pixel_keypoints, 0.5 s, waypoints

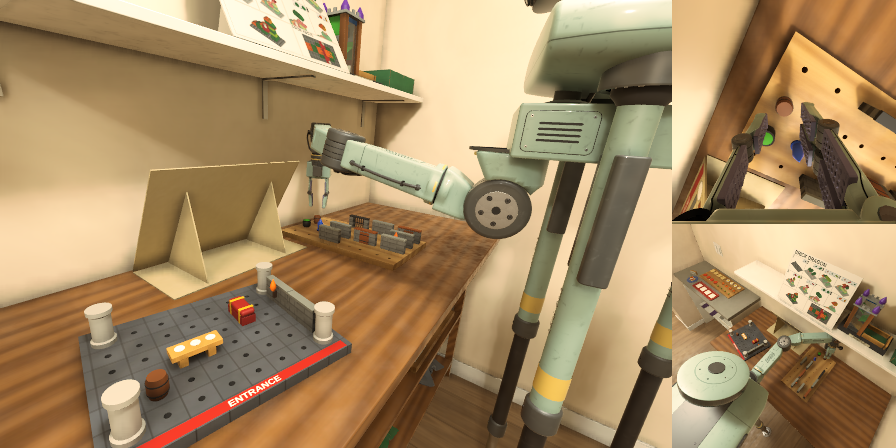R -68 -82 1153, -6 96 29, 99 8 -8, 37. Base. Camera 355, 6 -96 -28

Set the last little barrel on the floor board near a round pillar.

R481442516472489515488490515 B500500500
